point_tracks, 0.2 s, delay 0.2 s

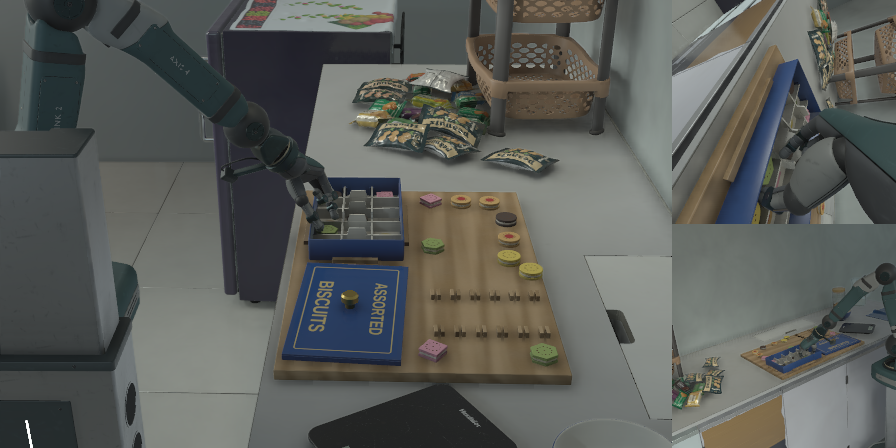R -18 -11 1669, 44 89 13, 44 -34 83, 27, tips 15 18 124, 15 76 126, 6 44 70. Base. Camera 783, -1 -90 -44
0: (294.8, 155.7, 1.653)
1: (319.0, 221.5, 1.649)
2: (330.9, 212.6, 1.688)
3: (0.015, 0.018, 0.124)
4: (0.015, 0.076, 0.126)
5: (0.006, 0.044, 0.070)
base: (0.000, 0.000, 0.000)

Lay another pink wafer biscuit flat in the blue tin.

0: (299.1, 142.4, 1.646)
1: (321.8, 209.1, 1.643)
2: (334.3, 200.3, 1.682)
3: (0.015, 0.017, 0.124)
4: (0.015, 0.077, 0.126)
5: (0.006, 0.044, 0.073)
